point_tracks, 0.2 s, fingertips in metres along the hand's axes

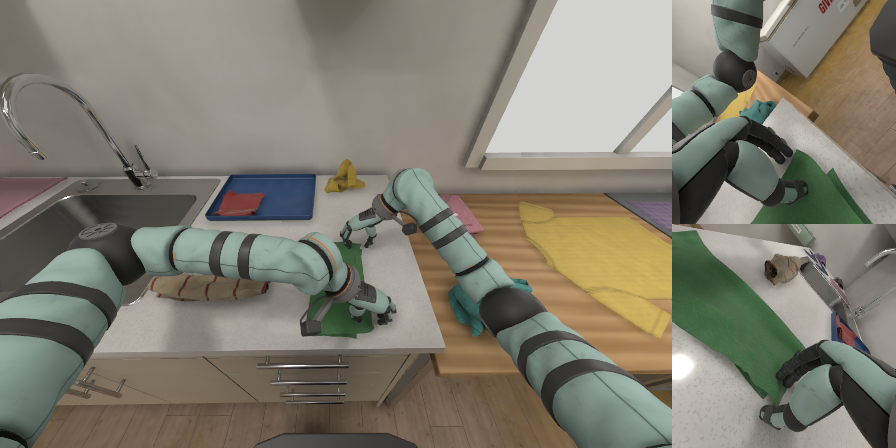R 59 53 590, 0 73 68, -100 -5 6, 32, tips 12 17 104, 18 62 105, 4 62 105. L 67 188 445, 4 69 72, -100 0 5, 31, tips 13 -18 104, 18 -61 105, 4 -61 105. Base. Head 0 35. Camera 1365, 0 -73 -68
0: (360.9, 207.7, 0.509)
1: (367.2, 243.8, 0.589)
2: (347.3, 242.6, 0.592)
3 thumb: (0.012, 0.017, 0.104)
4 index: (0.018, 0.062, 0.105)
5 middle: (0.004, 0.062, 0.105)
10: (374.0, 288.6, 0.359)
11: (356.0, 317.3, 0.447)
12: (381.6, 317.8, 0.444)
13 thumb: (0.013, -0.018, 0.104)
14 index: (0.018, -0.061, 0.105)
15 middle: (0.004, -0.061, 0.105)
base: (0.000, 0.000, 0.000)
head: (0.000, 0.611)

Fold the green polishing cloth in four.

0: (360.0, 207.9, 0.509)
1: (365.5, 243.9, 0.589)
2: (347.5, 242.8, 0.592)
3 thumb: (0.012, 0.019, 0.104)
4 index: (0.018, 0.061, 0.105)
5 middle: (0.004, 0.060, 0.105)
10: (372.5, 289.2, 0.360)
11: (357.2, 317.8, 0.448)
12: (378.2, 318.2, 0.446)
13 thumb: (0.013, -0.022, 0.104)
14 index: (0.018, -0.057, 0.105)
15 middle: (0.004, -0.056, 0.105)
